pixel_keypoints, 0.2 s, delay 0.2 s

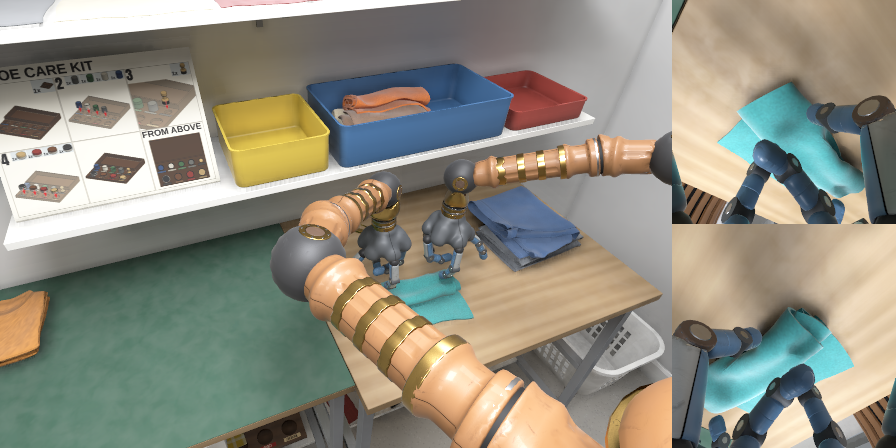R 282 120 1179, -5 82 57, 32 55 -77, 48, tips 0 -47 179, 139 0 161, 0 20 179, 22 0 137. L 130 145 1149, 8 79 61, -32 -56 77, 47, tips 0 48 179, 140 0 161, 0 -19 179, 23 0 138. Base. Camera 920, 1 -77 -64

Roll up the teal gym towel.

R606512520593559513608580503i501500499m500500499r500500500 L544525527541569517552591514i500500500m500500500r500500500 B500500500
